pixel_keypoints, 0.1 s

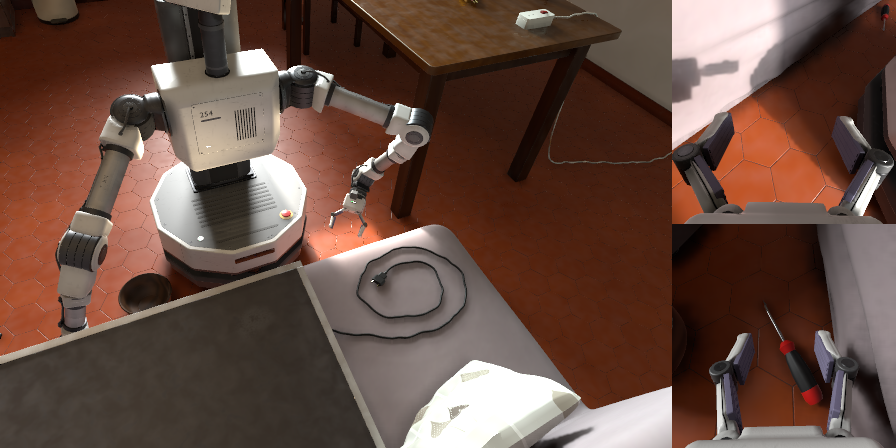R -583 383 1453, 65 22 73, 43 68 -59, 62. L 31 30 1668, -32 93 -17, -94 -29 19, 96. Camera 1465, 7 -68 -73

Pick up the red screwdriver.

R276685512312671511317704511 L517471509492510510522524510
